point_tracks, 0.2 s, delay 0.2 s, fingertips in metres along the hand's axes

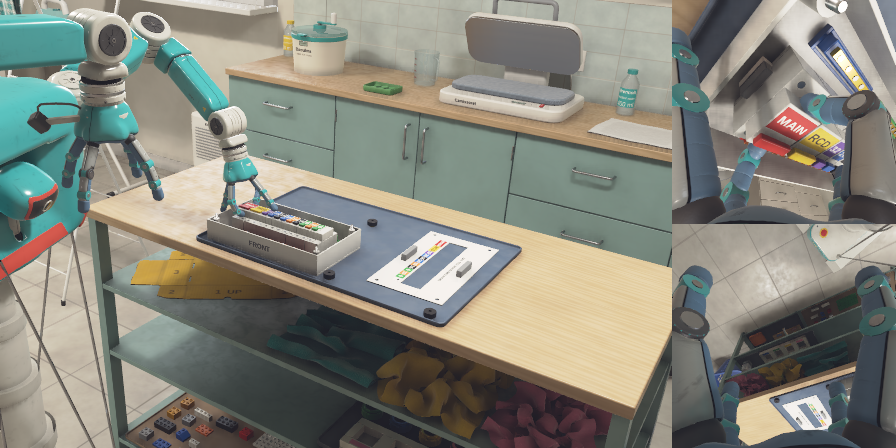R -324 -54 1053, -3 91 41, 25 -38 89, 126, tips 0 -73 123, 72 0 123, 0 72 123, -72 0 123. L -212 -35 1765, 20 94 26, 55 -33 77, 37, tips 0 25 121, 85 0 118, 0 -26 121, -82 0 119. Base. Camera 756, 4 -91 -40
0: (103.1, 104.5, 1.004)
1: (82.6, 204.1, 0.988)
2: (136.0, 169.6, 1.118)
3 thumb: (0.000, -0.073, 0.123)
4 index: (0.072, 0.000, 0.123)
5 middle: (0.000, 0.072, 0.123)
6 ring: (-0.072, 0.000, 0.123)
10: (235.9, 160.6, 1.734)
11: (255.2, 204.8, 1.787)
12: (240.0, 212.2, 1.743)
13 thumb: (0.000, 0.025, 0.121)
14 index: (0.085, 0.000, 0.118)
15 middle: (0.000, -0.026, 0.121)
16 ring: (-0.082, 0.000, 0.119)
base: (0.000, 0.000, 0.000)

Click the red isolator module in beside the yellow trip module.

0: (104.8, 104.5, 1.005)
1: (84.2, 203.9, 0.989)
2: (137.4, 169.6, 1.119)
10: (236.4, 160.7, 1.735)
11: (253.4, 205.8, 1.783)
12: (241.8, 211.4, 1.749)
13 thumb: (0.000, 0.014, 0.117)
14 index: (0.085, 0.000, 0.117)
15 middle: (0.000, -0.010, 0.115)
